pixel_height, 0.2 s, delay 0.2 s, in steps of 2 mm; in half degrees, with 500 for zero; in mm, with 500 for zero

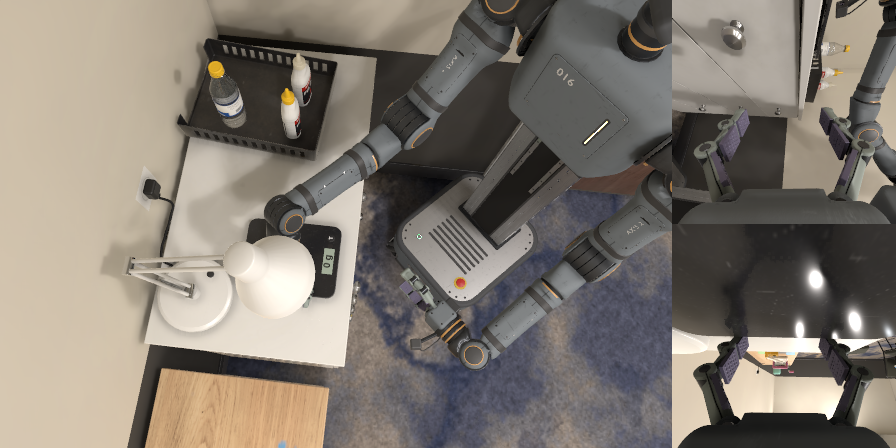R -120 1109 170, -8 78 -62, 99 0 -12, 92. L 163 1166 226, -63 14 76, -8 -99 11, 92. Camera 2077, 0 95 30, 100 0 0

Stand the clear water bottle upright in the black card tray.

R284275483500500500500 L404278456500500500500
